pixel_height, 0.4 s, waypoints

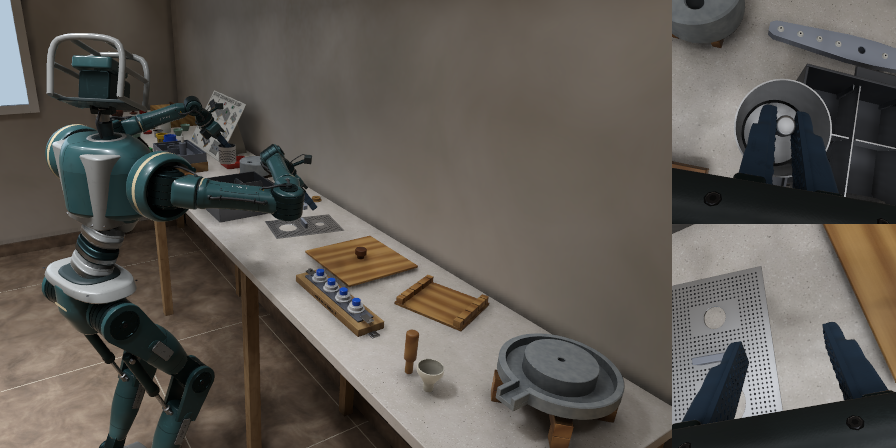R -64 645 1695, 55 80 23, 39 0 -92, 58. L -411 579 2117, 51 80 33, 55 -1 -84, 13. Base. Camera 777, 1 39 92, 100 -4 0

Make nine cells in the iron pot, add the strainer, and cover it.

R331210132500506500500 L229151189500512500487
